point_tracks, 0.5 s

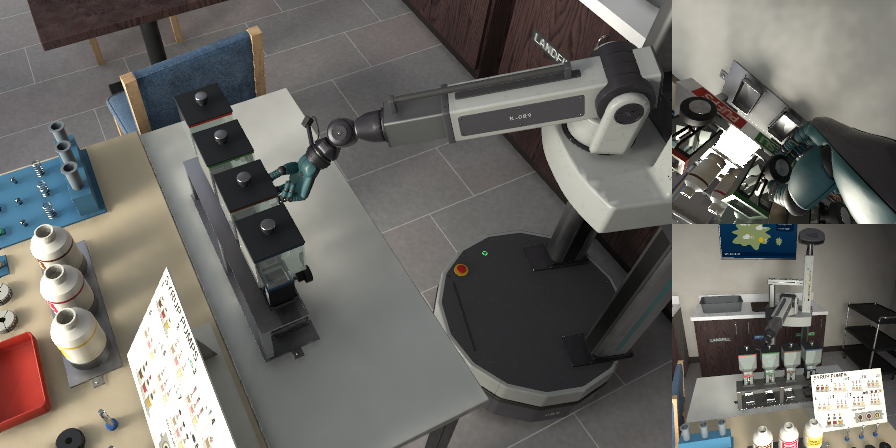R -168 -82 1504, -90 36 -26, 2 61 79, 30, tips 15 25 122, 24 70 123, 6 70 123, -8 29 64, -17 31 56. Base. Camera 1322, -1 -60 -80
0: (310.2, 171.6, 1.535)
1: (263.3, 181.7, 1.485)
2: (265.5, 195.4, 1.524)
3: (0.015, 0.025, 0.122)
4: (0.024, 0.070, 0.123)
5: (0.006, 0.070, 0.123)
6: (-0.008, 0.029, 0.064)
7: (-0.017, 0.031, 0.056)
base: (0.000, 0.000, 0.000)

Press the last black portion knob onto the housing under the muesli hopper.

0: (308.9, 172.2, 1.535)
1: (261.9, 182.1, 1.484)
2: (264.2, 196.1, 1.524)
3: (0.015, 0.024, 0.122)
4: (0.024, 0.071, 0.123)
5: (0.006, 0.071, 0.123)
7: (-0.016, 0.031, 0.057)
